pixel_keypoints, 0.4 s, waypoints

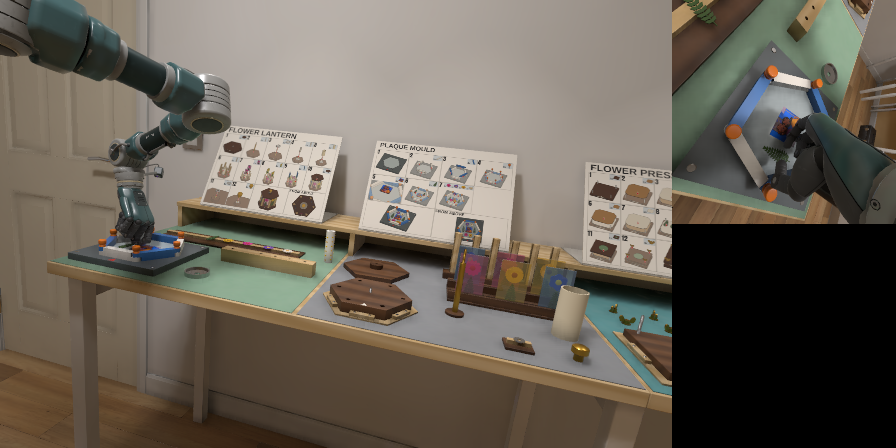R -534 45 1005, -52 84 17, 79 55 -27, 10, tips 18 29 107, 18 64 108, 6 44 67, -10 41 60, -21 40 54. Base. Camera 334, 10 -97 -20

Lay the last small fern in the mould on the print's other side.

R313435492289490494299502492t500499500i500501500m500500507r500500503l501499505 B500500500
